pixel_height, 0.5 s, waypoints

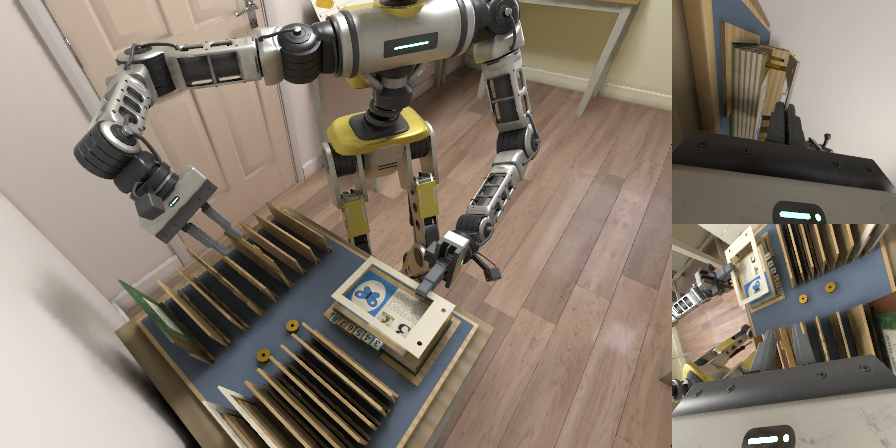R -209 415 383, 56 83 -9, -65 37 -66, 24. L 122 567 370, -65 -3 -76, 2 -100 2, 2. Base. Camera 642, -5 71 70, 100 7 0

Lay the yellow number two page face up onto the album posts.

R197254174484493512500 L422290076500500500498 B500500500
